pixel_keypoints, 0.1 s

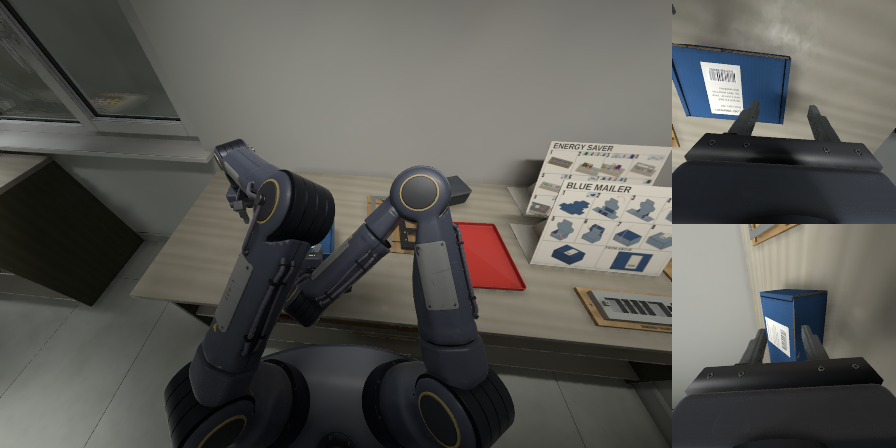R -52 97 680, 6 -32 95, 1 95 32, 50. L -237 -15 700, 0 64 77, -100 1 -1, 70. Base. Head 0 50. Camera 1515, 0 -64 -77

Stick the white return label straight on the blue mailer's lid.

done
